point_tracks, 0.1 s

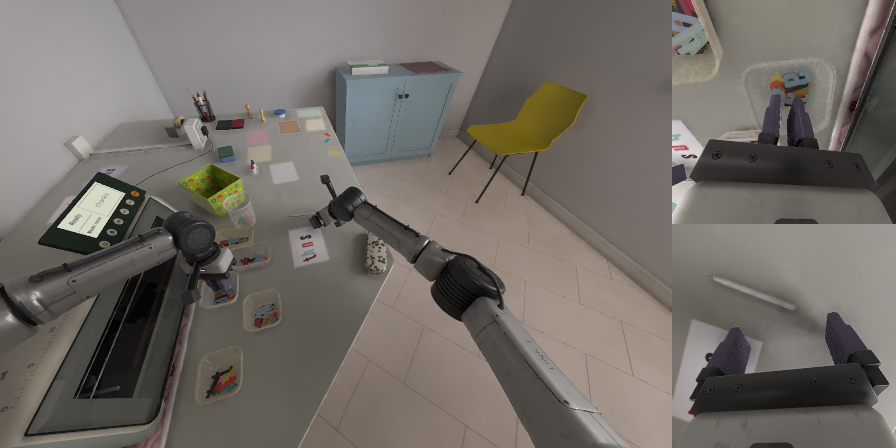R -34 -28 760, -40 15 90, 76 -50 42, 94. L -288 150 566, 6 77 63, -100 2 7, 13. Base. Camera 564, 0 -68 -74
0: (339.8, 207.2, 0.652)
1: (311.4, 223.0, 0.736)
2: (337.6, 206.8, 0.784)
10: (200.2, 249.3, 0.490)
11: (214.8, 282.4, 0.567)
12: (227.4, 282.4, 0.565)
base: (0.000, 0.000, 0.000)

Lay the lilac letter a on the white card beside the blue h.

0: (339.7, 207.3, 0.652)
1: (311.4, 223.1, 0.737)
2: (337.6, 206.8, 0.784)
10: (201.6, 251.1, 0.496)
11: (215.9, 283.7, 0.573)
12: (228.4, 283.7, 0.570)
